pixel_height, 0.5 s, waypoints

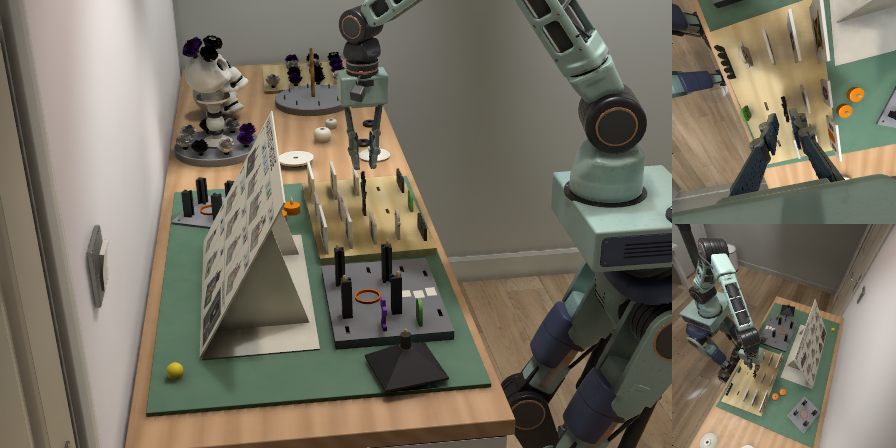R 30 768 1905, 0 100 1, -99 0 -12, 22. Base. Camera 918, -2 43 90, 100 4 0

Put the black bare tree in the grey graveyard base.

R363177104500501501501 B500500500
